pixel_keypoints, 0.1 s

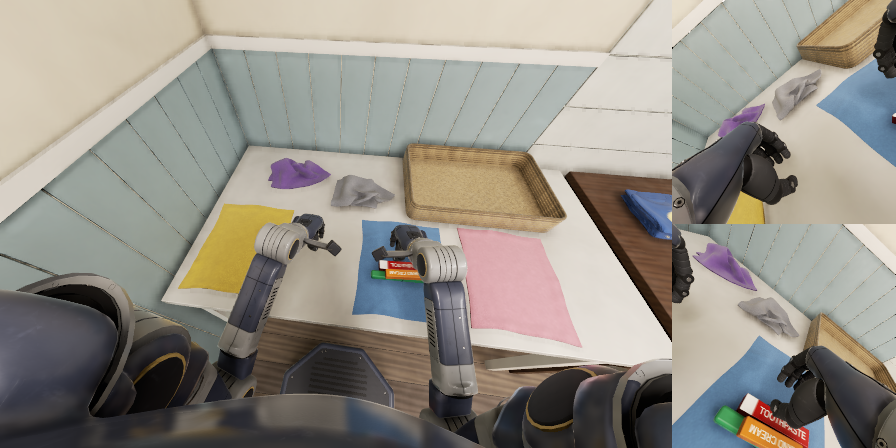R 170 75 642, -5 50 87, 5 -87 50, 26, tips 15 26 124, 21 67 125, 4 67 125, -12 68 122, -28 70 109. L -55 50 661, 7 51 86, -23 84 -48, 26, tips 15 -26 124, 21 -67 126, 4 -67 125, -13 -68 122, -27 -70 110. Base. Head 8 55. Camera 662, 0 -57 -82

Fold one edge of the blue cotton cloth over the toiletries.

R571507502559551498556524505t500500500i500500500m500500500r500500500l500500500 L473491503478532505482516499t500500500i500500500m500500500r500500500l500500500 B494494500 E500500
